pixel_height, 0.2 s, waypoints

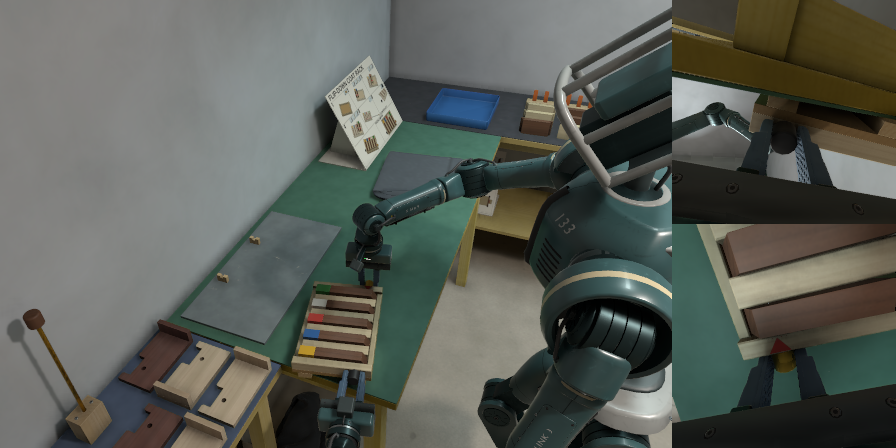R 54 944 981, 1 100 -1, -99 1 17, 24. L 6 951 697, 17 0 99, -98 4 17, 25. Base. Camera 989, -2 60 80, 100 3 0

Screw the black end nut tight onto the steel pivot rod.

R368283046500501500477 L353377039510500556475
